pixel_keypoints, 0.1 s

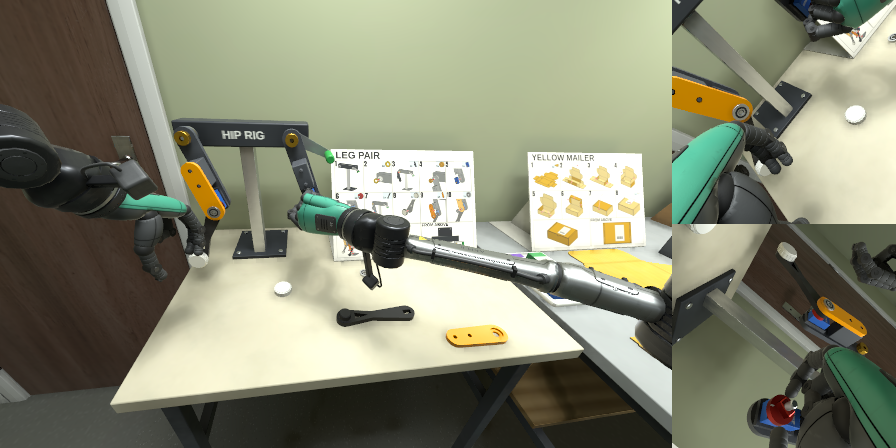R -47 -44 534, -13 -47 87, -99 9 -10, 18, tips 16 23 107, 17 68 108, 6 45 63, -10 43 56, -22 42 51. L -254 57 392, -4 88 48, -22 46 -86, 52, tips 15 -13 124, 24 -80 125, 6 -80 125, -10 -40 66, -21 -39 60. Base. Camera 406, 4 -87 -48

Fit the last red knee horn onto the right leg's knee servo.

R482511494487469496467471495t500498499i499505499m500500506r500498504l500499503 L319446500325571506357534495t500500500i500501500r500500499l501500499
